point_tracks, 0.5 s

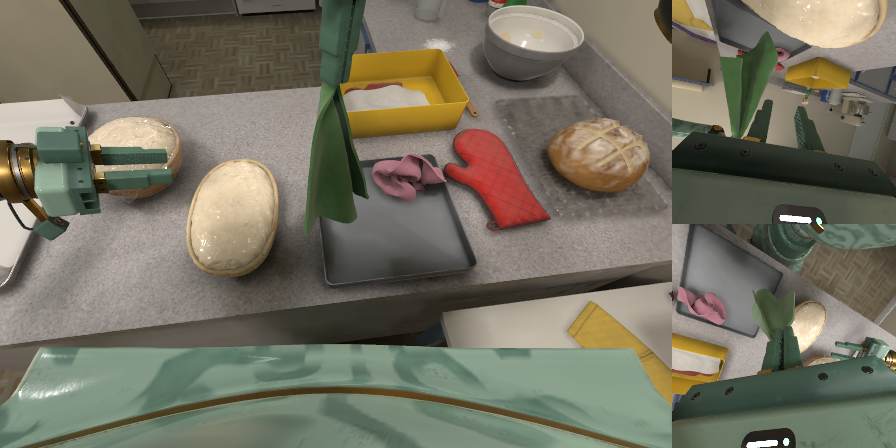R 0 -152 279, -14 62 77, -65 53 -54, 3. L -249 -82 403, 81 -16 56, -46 -77 45, 31. Base. Head 0 60. Camera 549, 0 -50 -87
0: (359.9, -122.9, 0.187)
1: (342.2, 65.1, 0.286)
2: (327.2, 70.3, 0.273)
10: (41.1, 170.0, 0.336)
11: (155.8, 153.2, 0.414)
12: (162.5, 177.8, 0.391)
base: (0.000, 0.000, 0.000)
head: (0.002, 1.048)

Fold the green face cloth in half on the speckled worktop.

0: (360.9, -121.7, 0.182)
1: (345.4, 62.2, 0.287)
2: (338.1, 71.5, 0.277)
10: (41.0, 169.8, 0.336)
11: (155.7, 153.0, 0.414)
12: (162.4, 177.6, 0.391)
